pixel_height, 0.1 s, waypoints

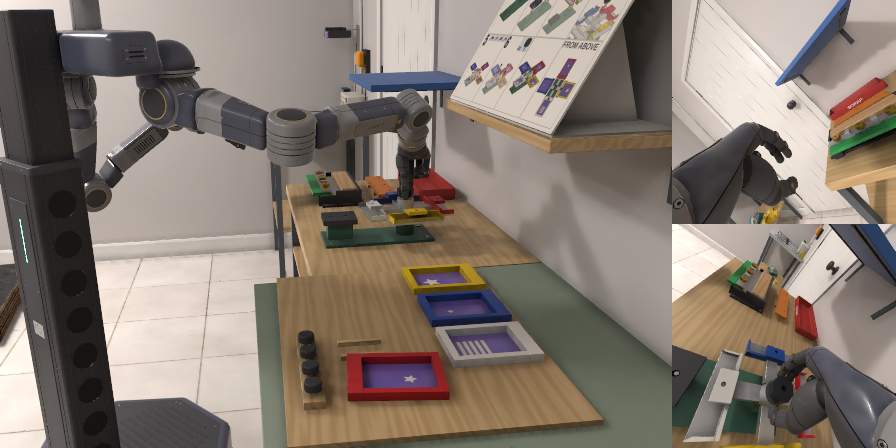R 157 402 1502, 0 100 0, 14 0 99, 41, tips 15 18 124, 24 74 126, 6 75 125, -10 40 66, -22 39 59. L -274 356 1942, 50 77 40, -70 63 -34, 27, tips 15 -26 124, 24 -68 125, 6 -68 125, -10 -40 66, -22 -39 60. Base. Camera 517, -1 31 95, 100 2 0

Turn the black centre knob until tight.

R405189115500468500491t500505500i500498499m500493500l500500499 L246140161500500500499t500500500i500501500m500501500r500500500l500500500 B500500500
